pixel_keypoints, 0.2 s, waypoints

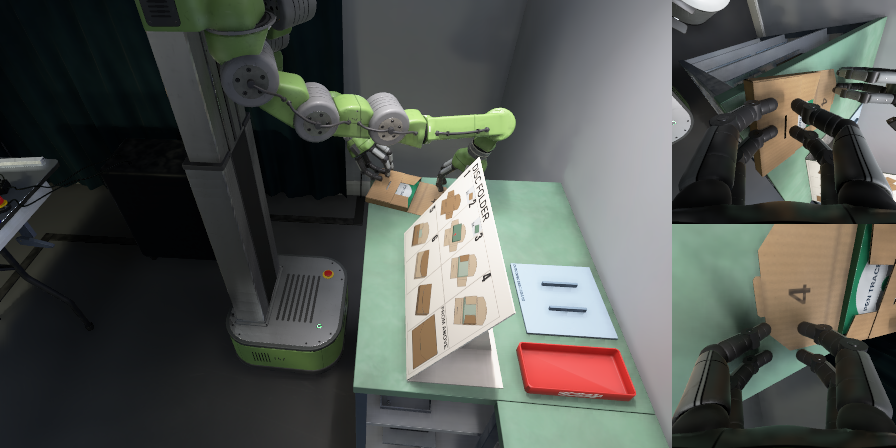R 341 -106 1281, -28 58 77, -87 -49 5, 28, tips 18 -21 146, 18 23 147, -18 22 146, -18 -22 146. L 149 -160 1315, 65 70 31, 65 -29 -70, 14, tips 18 15 147, 18 -15 147, -18 -15 147, -18 15 147. Base. Camera 1677, -4 -71 -70

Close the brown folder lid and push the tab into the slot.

R631402499619450499602437499t500499501i500499500m500500500r500500500 L523379503552419500542427506t500500501i500489503m500487503r500500500 B500500500
